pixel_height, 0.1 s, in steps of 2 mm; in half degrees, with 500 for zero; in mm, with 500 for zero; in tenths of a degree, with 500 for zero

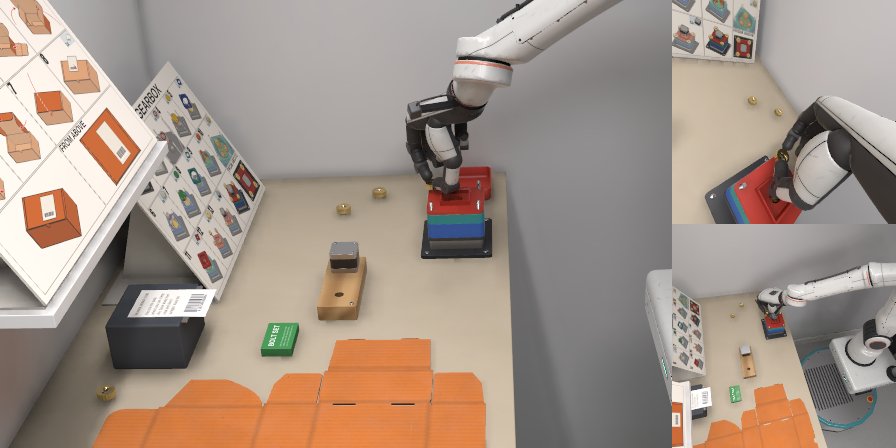R 97 794 1718, -1 100 4, -41 -4 91, 9, tips 25 45 155, 25 87 157, 9 62 105, -14 57 94, -30 55 85. Base. Camera 1677, -4 44 90, 100 9 0

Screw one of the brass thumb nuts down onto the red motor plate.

R434185441500527501497t500502499i501497498m500500495r500500496l500500496 B500500500
